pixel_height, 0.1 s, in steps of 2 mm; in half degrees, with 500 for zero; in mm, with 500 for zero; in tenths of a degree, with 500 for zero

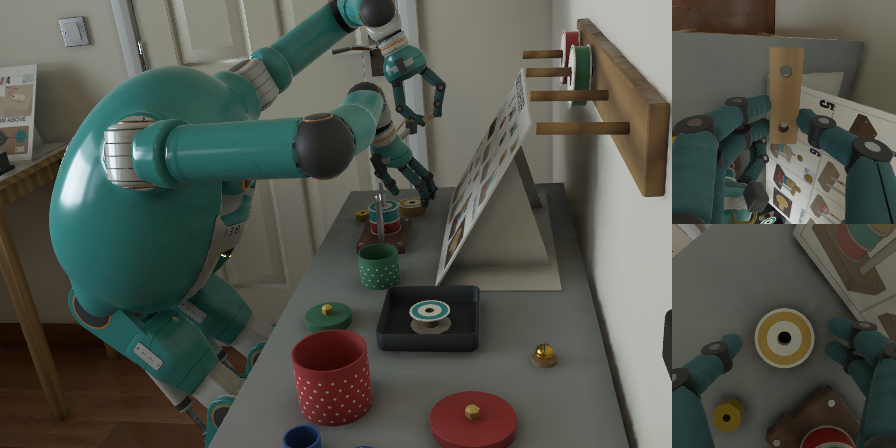R 93 481 1302, 31 91 29, 67 1 -74, 72, tips 0 -45 145, 12 44 147, -12 44 147. L 152 345 1393, 36 92 -12, 91 -38 -19, 18, tips 0 18 144, 12 -17 145, -12 -17 146. Base. Camera 1287, -5 38 93, 99 12 0

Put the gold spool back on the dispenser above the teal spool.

R410200395500500500499t500499500i500500500m500500500 L428113471500500500485t500481491i500516493m500516494 B500500500
